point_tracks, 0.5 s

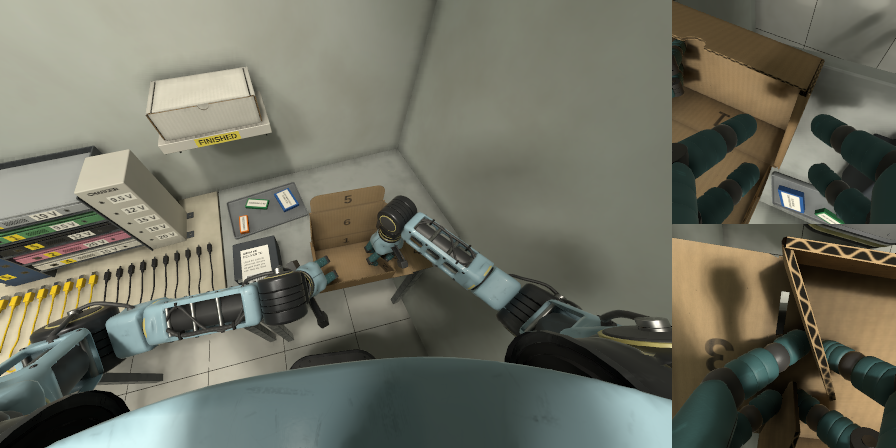R 137 94 728, 0 52 85, -93 31 -19, 2, tips 25 9 127, 19 27 128, -19 9 128, -19 -9 128. L -50 125 582, 14 7 99, -85 51 9, 33, tips 19 25 131, 19 -25 131, -19 -25 131, -19 25 131. Base. Head -7 57. Camera 1479, 0 -54 -84
0: (387.6, 235.1, 0.625)
1: (383.4, 252.7, 0.730)
2: (376.9, 255.2, 0.726)
3: (0.025, 0.009, 0.127)
4: (0.019, 0.027, 0.128)
5: (-0.019, 0.009, 0.128)
6: (-0.019, -0.009, 0.128)
10: (300.6, 283.6, 0.463)
11: (305.2, 280.0, 0.584)
12: (323.8, 269.1, 0.579)
13: (0.019, 0.025, 0.131)
14: (0.019, -0.025, 0.131)
15: (-0.019, -0.025, 0.131)
16: (-0.019, 0.025, 0.131)
base: (0.000, 0.000, 0.000)
head: (-0.117, 1.001)

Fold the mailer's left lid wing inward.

0: (367.4, 243.5, 0.615)
1: (365.8, 260.4, 0.719)
2: (359.7, 262.6, 0.715)
3: (0.027, 0.012, 0.125)
4: (0.019, 0.023, 0.127)
5: (-0.019, 0.006, 0.128)
6: (-0.019, -0.007, 0.128)
10: (294.2, 284.4, 0.457)
11: (292.5, 283.0, 0.575)
12: (313.9, 276.2, 0.576)
13: (0.019, 0.024, 0.131)
14: (0.019, -0.026, 0.131)
